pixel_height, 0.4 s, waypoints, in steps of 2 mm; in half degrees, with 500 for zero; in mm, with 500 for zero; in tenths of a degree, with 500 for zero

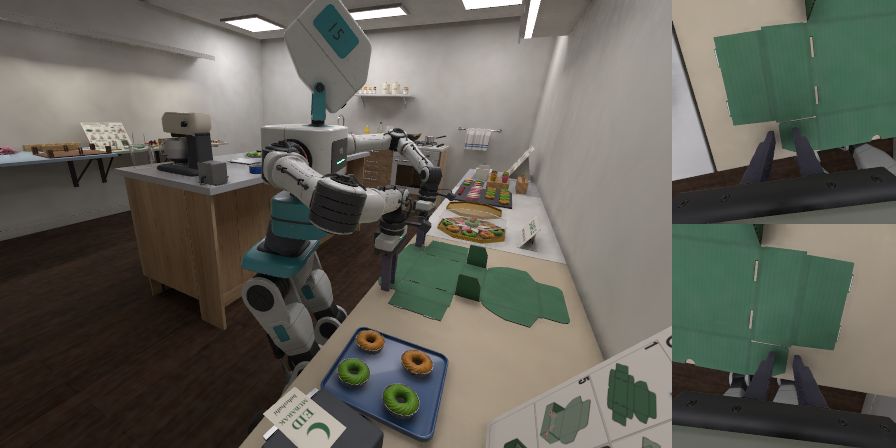R 169 456 771, 4 100 7, -49 8 -87, 32. L 342 456 1079, -4 100 -8, -49 -9 -87, 32. Base. Camera 1290, 1 34 94, 100 -4 0

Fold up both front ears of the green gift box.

R389279418500500500499 L418242417498500500500 B500500500
